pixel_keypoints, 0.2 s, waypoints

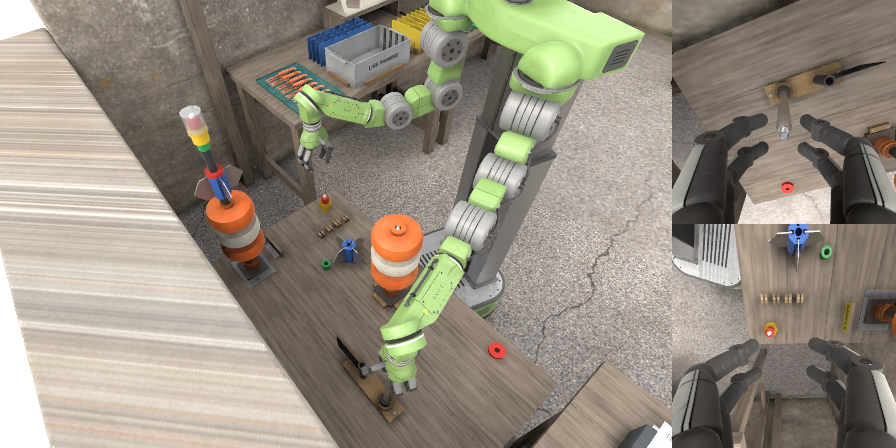R -70 -221 1370, 5 63 77, -77 51 -37, 54, tips 18 -35 146, 18 35 147, -18 34 147, -18 -35 146. L 152 386 976, 6 63 78, -31 -73 61, 35, tips 19 25 147, 18 -26 146, -18 -26 147, -18 25 147. Base. Camera 1235, -6 -63 -77

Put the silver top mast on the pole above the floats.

R477366500489399501470415499i500500500m500500500r500500500 L560705523555719514560739528t500488500i500512500m500512500r500487500 B500500500
